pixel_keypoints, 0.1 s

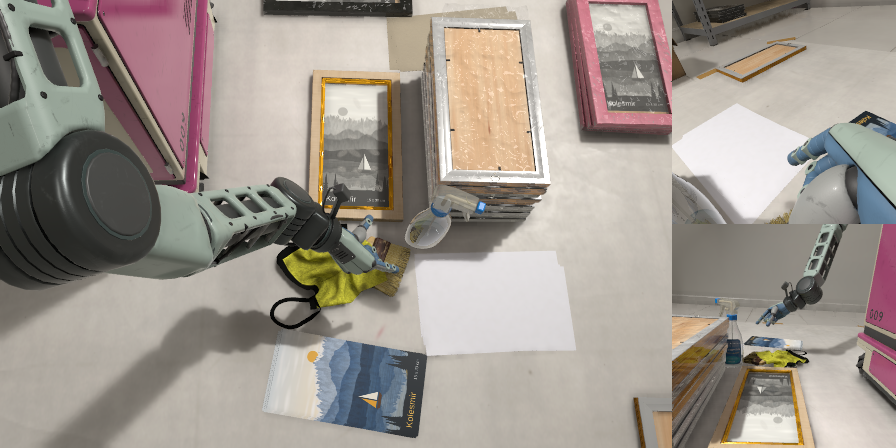R 80 37 970, 58 -17 80, 44 89 -13, 61, tips 13 -11 103, 13 89 104, 5 37 62, -8 34 55, -18 33 50. Camera 1080, 3 -33 -94

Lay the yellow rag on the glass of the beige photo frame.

R495544508525500512540567509t500499500m500500499r499500500l500500500
